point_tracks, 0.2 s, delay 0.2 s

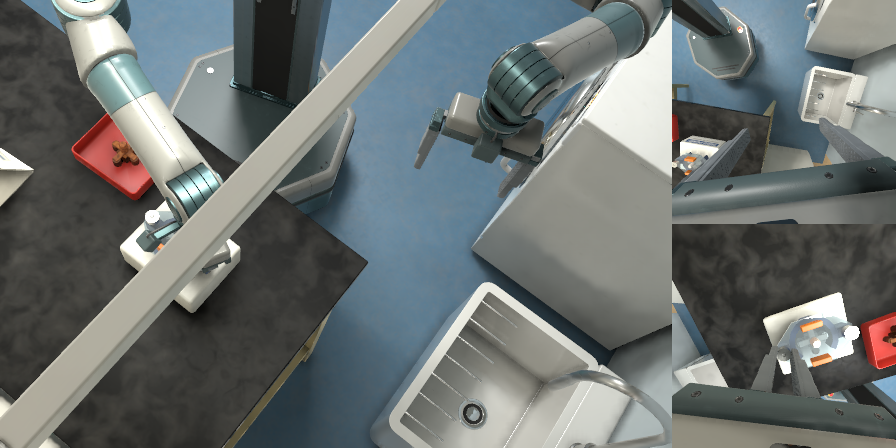R -227 57 1204, -13 37 92, -43 -86 29, 24. L 199 -79 1095, -13 38 91, 94 33 0, 128. Camera 1282, 13 -38 -92
0: (200.8, 230.9, 1.093)
1: (208.9, 267.0, 1.197)
2: (199.4, 245.1, 1.210)
10: (486.5, 134.7, 0.985)
11: (505.6, 188.2, 1.094)
12: (416.9, 157.2, 1.095)

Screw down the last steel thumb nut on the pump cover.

0: (200.5, 231.4, 1.093)
1: (208.4, 271.5, 1.195)
2: (199.3, 241.4, 1.213)
10: (486.2, 134.9, 0.985)
11: (505.3, 188.4, 1.094)
12: (416.6, 157.3, 1.095)
